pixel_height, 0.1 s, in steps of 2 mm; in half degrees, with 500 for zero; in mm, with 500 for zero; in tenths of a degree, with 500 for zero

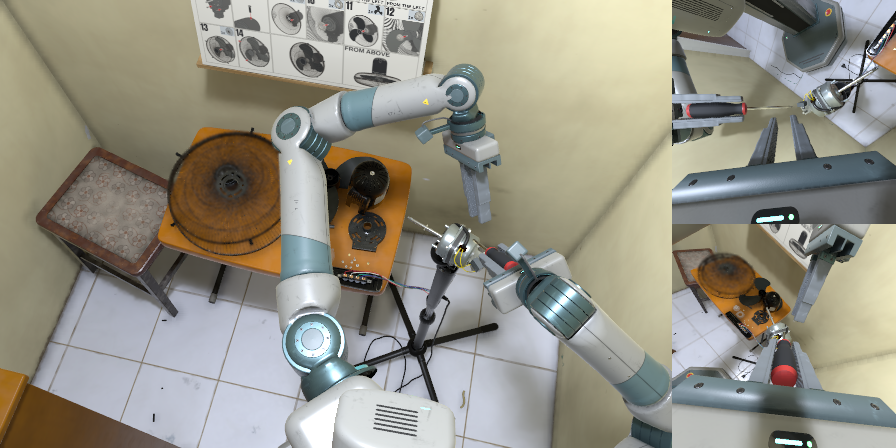R 266 1066 447, -16 75 64, 89 -17 42, 29. L 253 1090 550, 21 80 -56, -35 60 72, 24. Base. Camera 2259, -3 90 44, 100 3 0

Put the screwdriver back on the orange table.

R501256607502464447490 L502211606466470518500
